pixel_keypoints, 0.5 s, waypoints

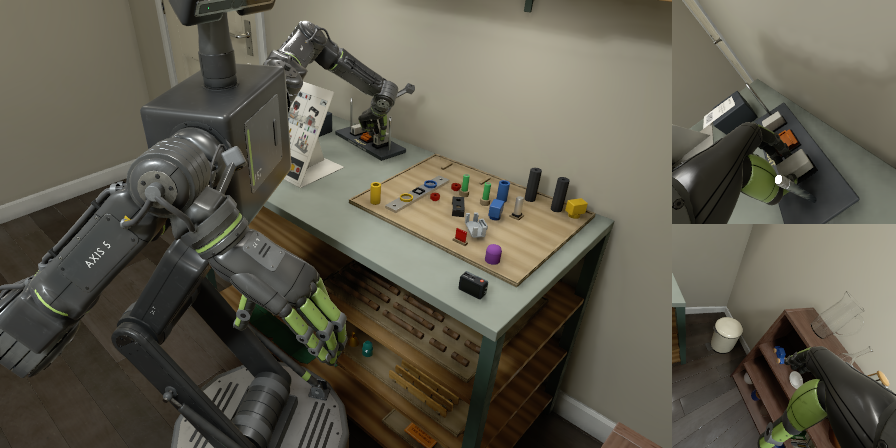R -56 123 618, 1 84 55, 96 14 -23, 96, tips 15 -12 123, 21 106 124, 4 106 125, -13 107 122, -28 104 102. L 145 -299 1806, 17 76 63, 49 48 -72, 17, tips 16 -30 124, 23 -63 125, 4 -62 125, -10 -43 56, -22 -42 51. Base. Camera 801, -1 -84 -55

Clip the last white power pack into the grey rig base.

R444533500 L537324503543373505539369500t503463482i498519493m501518491r500500500l501500500 B500500500
